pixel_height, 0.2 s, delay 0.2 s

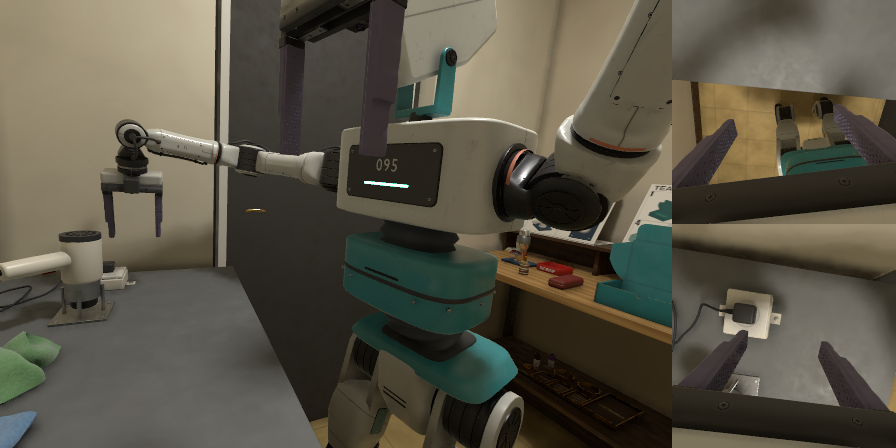R -525 194 850, -11 97 20, 90 1 43, 94. L -14 -29 341, 0 100 0, -63 0 78, 128. Base. Camera 351, 1 16 99, 100 -7 0

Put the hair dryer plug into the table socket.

R153226173491501494506 L324143380500500500500 B500500500
